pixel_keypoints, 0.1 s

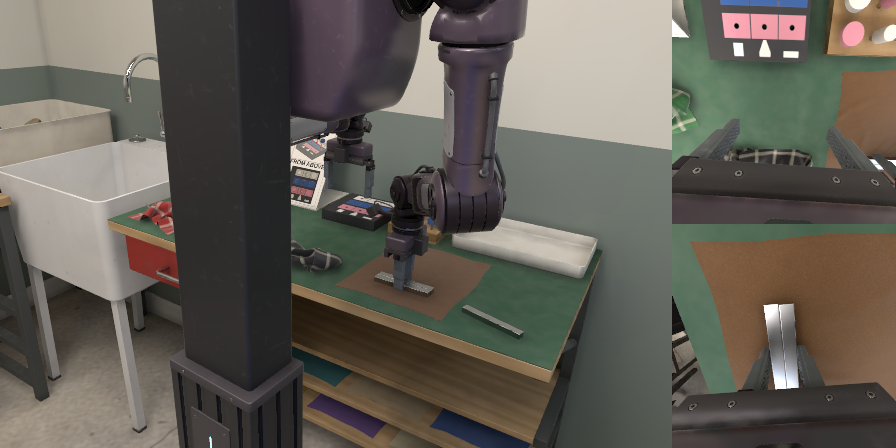R 147 124 1197, -3 92 38, 54 -31 78, 32. L 30 -91 1389, -2 93 38, 81 24 -53, 110. Base. Camera 1404, 2 -92 -38

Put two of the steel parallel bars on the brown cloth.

R570507499559591496572574503 L512376500 B500500500
